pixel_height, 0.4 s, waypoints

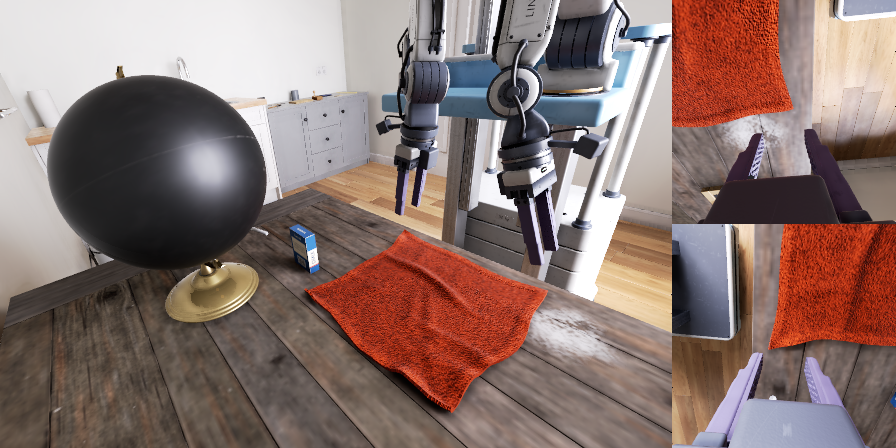R 130 292 617, -9 99 11, -77 0 -64, 44. L 301 294 415, 22 94 -26, 77 -1 64, 43. Camera 381, -4 46 88, 100 9 0

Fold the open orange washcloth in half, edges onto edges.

R406231016500495500500 L532285015500494500500
